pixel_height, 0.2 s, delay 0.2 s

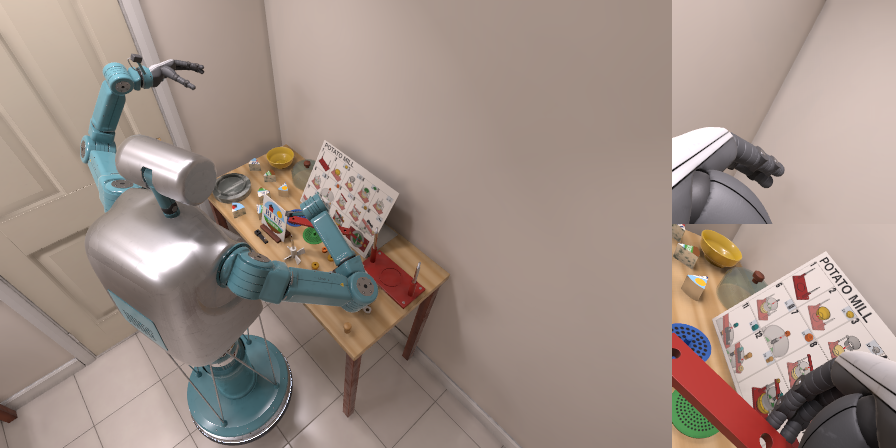R -49 1015 888, 0 100 0, 26 0 97, 23, tips 15 28 124, 24 66 125, 7 65 125. L -448 607 1159, 94 34 1, 1 1 -100, 96, tips 15 12 123, 21 -106 124, 4 -106 125. Base. Camera 1211, 0 75 66, 100 0 0

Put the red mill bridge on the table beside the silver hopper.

R320223197500500500485t502520494i498490497m499489496 L195076605 B489534424
